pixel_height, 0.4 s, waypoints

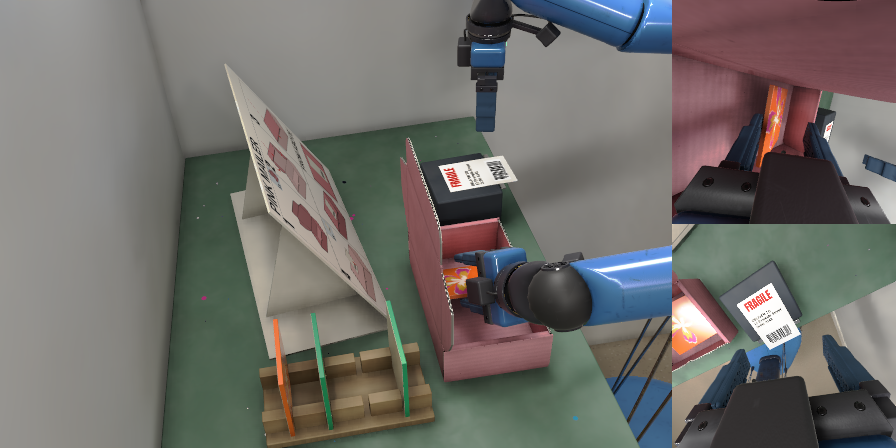R 181 624 1022, 0 100 0, 18 0 98, 94. L 118 741 749, -35 57 74, -7 -81 59, 54. Base. Camera 815, -6 64 77, 100 10 0

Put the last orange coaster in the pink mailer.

R486105191 L480272130485506502530 B500500500
